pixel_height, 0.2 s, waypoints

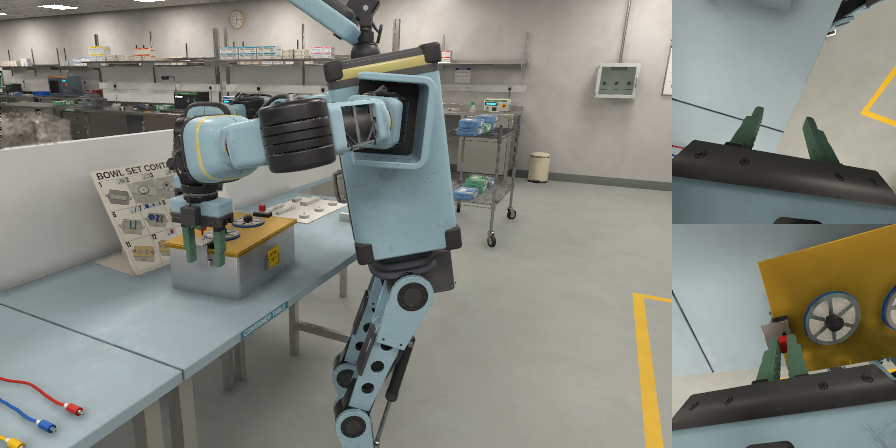R -314 330 1121, 0 100 0, 36 0 93, 11. L -255 344 924, 0 100 0, 93 0 -36, 56. Base. Camera 510, 0 28 96, 100 -1 0

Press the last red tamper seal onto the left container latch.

R201231157499501500489 L205257166500500500500 B500500500
